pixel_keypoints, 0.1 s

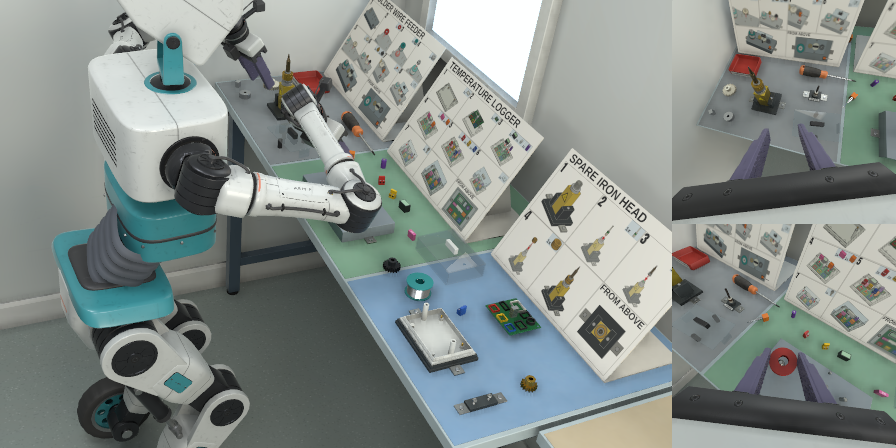R 5 -169 2072, 33 37 87, 77 43 -47, 49. L -193 -376 2222, 28 51 81, 70 47 -54, 52. Base. Camera 1172, 9 -81 -58

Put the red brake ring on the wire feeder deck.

R483360501491387500510402502 L408236500 B500500500
